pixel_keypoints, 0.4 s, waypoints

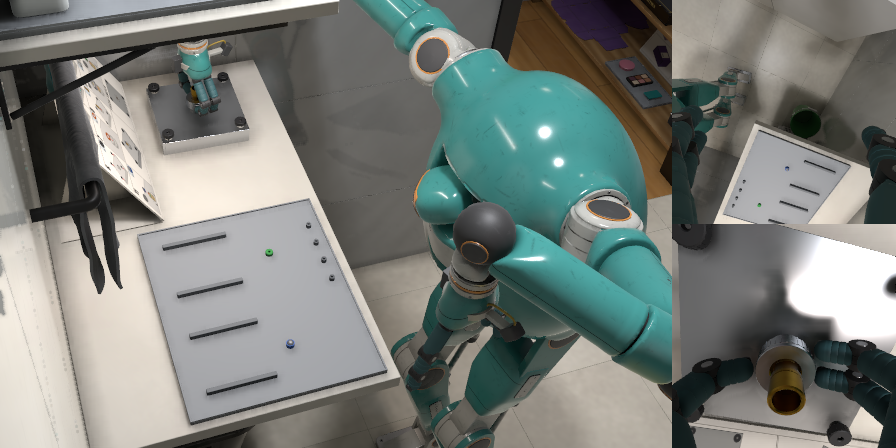R -291 -253 1980, -6 67 74, 56 64 -53, 44, tips 0 -31 129, 12 30 131, -12 30 130. L 158 169 1260, -5 67 74, -76 45 -47, 126, tips 0 75 145, 12 -74 147, -12 -74 147. Base. Camera 1350, 6 -68 -74

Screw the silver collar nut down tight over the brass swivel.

R358250500344316492377321508t500500500i500500500m500500500 L630605500578731500655648500 B500500500
